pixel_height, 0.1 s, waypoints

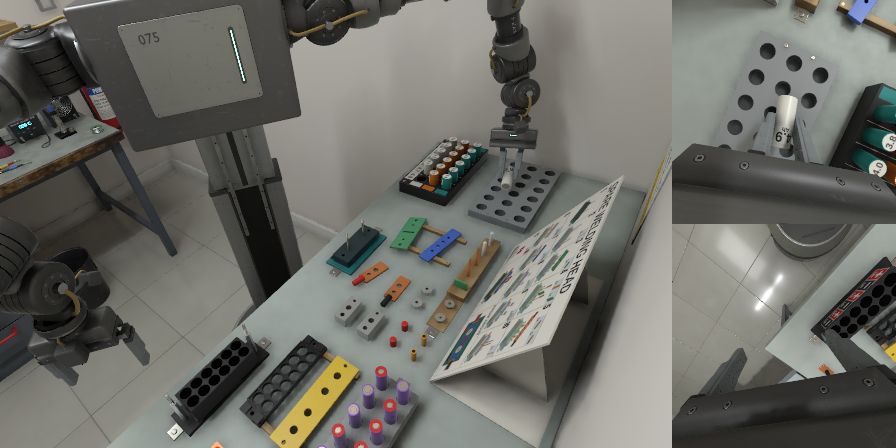R -459 570 353, 0 100 0, 97 0 25, 110. L 398 634 899, -10 93 -36, -89 8 46, 25. Base. Camera 713, -7 64 76, 99 12 0

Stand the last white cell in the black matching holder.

R107366142 L509171078518510482475 B500500500
